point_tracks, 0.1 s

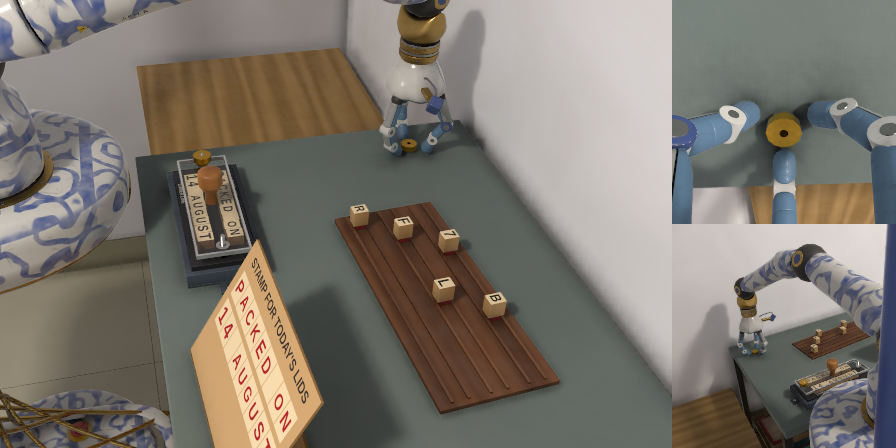R 118 -133 1305, -4 79 61, -96 -21 21, 40, tips 0 -28 147, 24 14 146, -24 14 146. Base. Camera 1499, 3 -80 -61
0: (415.6, 72.9, 1.232)
1: (426.6, 143.9, 1.299)
2: (390.0, 137.0, 1.311)
3: (0.000, -0.028, 0.147)
4: (0.024, 0.014, 0.146)
5: (-0.024, 0.014, 0.146)
base: (0.000, 0.000, 0.000)

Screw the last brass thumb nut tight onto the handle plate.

0: (415.5, 73.6, 1.233)
1: (426.5, 144.6, 1.300)
2: (389.9, 137.7, 1.312)
3: (0.000, -0.027, 0.147)
5: (-0.024, 0.015, 0.146)
